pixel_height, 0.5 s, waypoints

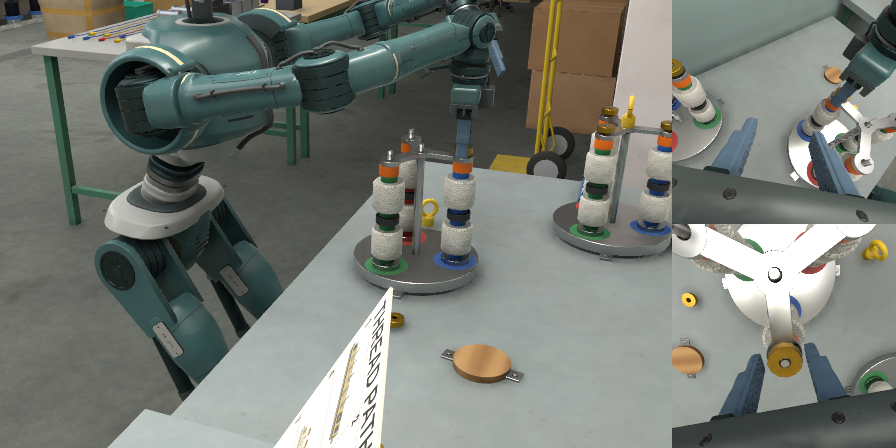R 231 441 1307, 0 100 0, 25 0 97, 43. L 295 342 1487, 24 67 -70, -95 0 -33, 55. Base. Camera 698, 0 41 91, 100 0 0

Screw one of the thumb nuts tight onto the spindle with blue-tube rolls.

R463146257500492500459 B500500500
